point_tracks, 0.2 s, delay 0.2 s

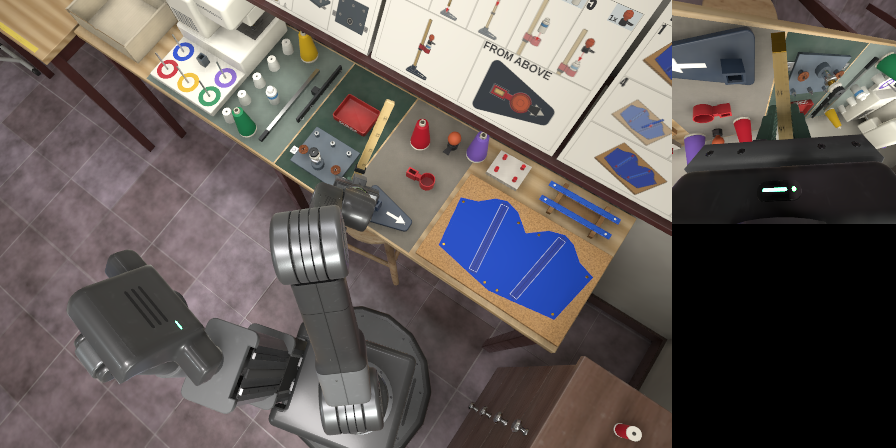R 47 -106 1208, 2 -35 94, -95 -31 -9, 19. Base. Camera 1255, -11 -30 -95
0: (353.8, 195.8, 1.096)
1: (360.1, 184.8, 1.210)
2: (346.0, 180.0, 1.207)
base: (0.000, 0.000, 0.000)

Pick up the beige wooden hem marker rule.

0: (348.8, 206.2, 1.081)
1: (363.2, 184.6, 1.179)
2: (352.5, 180.7, 1.179)
